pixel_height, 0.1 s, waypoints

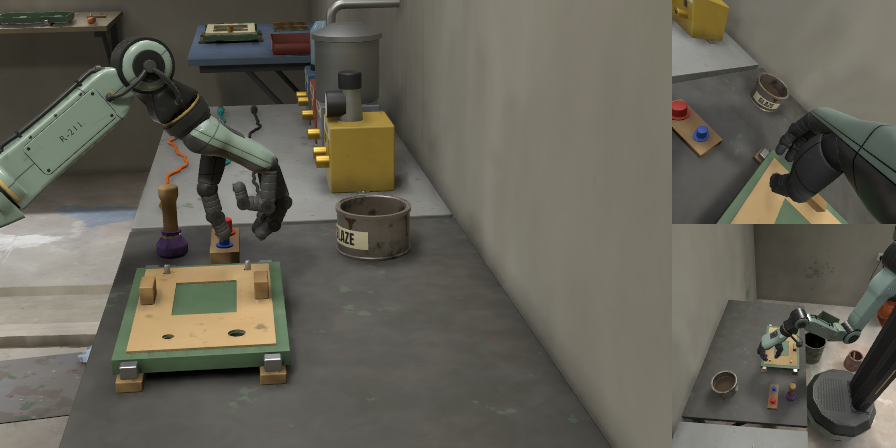R -136 424 1320, -1 100 -1, 96 1 27, 31, tips 19 31 148, 31 81 150, 8 81 149, -13 49 78. Camera 517, 0 31 95, 100 2 0

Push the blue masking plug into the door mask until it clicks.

R234220092501493501501t500499500i500500499m500501500r500499502
